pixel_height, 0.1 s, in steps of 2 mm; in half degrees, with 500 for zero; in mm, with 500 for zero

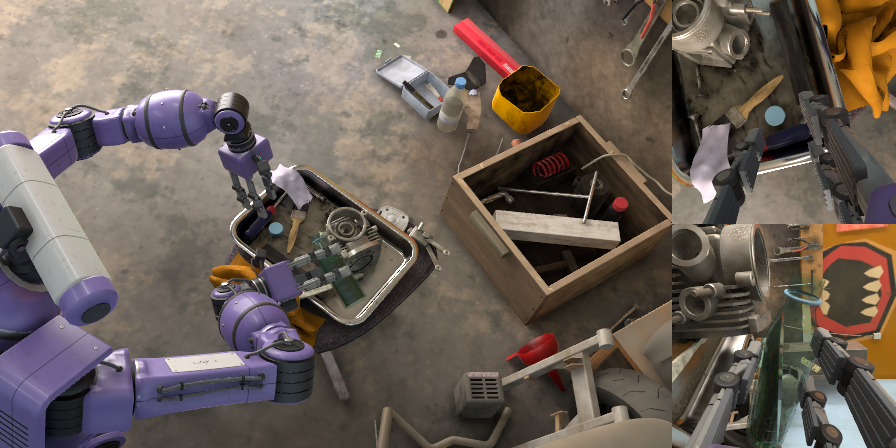R 131 1554 836, 88 10 46, 21 -95 -21, 46. L -34 1564 1010, 28 93 -24, -66 0 -75, 44. Camera 2062, 8 85 52, 100 -9 0

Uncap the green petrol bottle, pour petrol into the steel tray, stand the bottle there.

R331265251489498490493 L242187260490508490500
